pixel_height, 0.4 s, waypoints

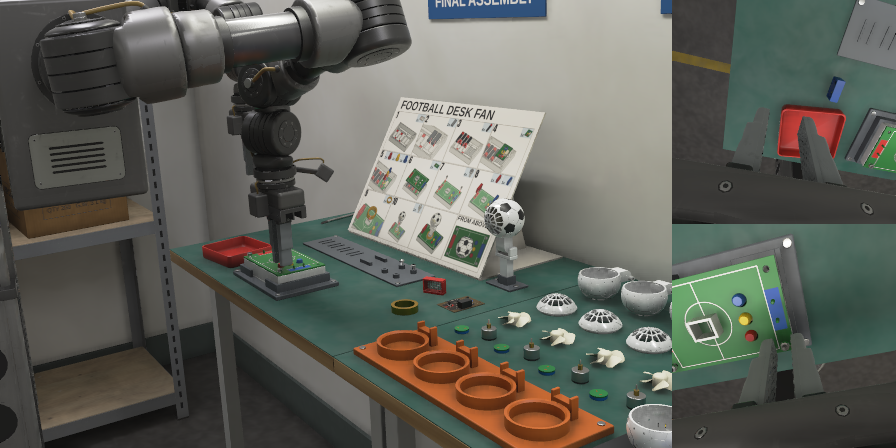R -115 404 1348, 1 100 1, 50 0 -86, 15. L -182 317 1669, 0 100 0, 50 0 -87, 29. Base. Camera 469, -2 25 97, 100 6 0

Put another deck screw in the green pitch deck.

R365234076500501500506 L254169151 B500500500
